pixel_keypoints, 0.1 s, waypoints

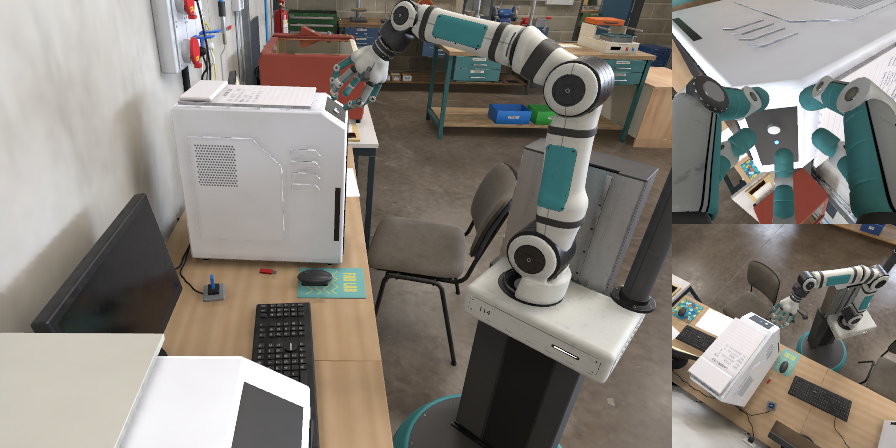R 22 -333 1233, -59 55 60, -26 -83 50, 50, tips 0 -33 147, 32 -10 146, 20 27 147, -19 26 146, -32 -10 146. Camera 859, 2 -87 -49

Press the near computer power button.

R535252533513318531507296530t500500500i500500500m500500500r500500500l500500500
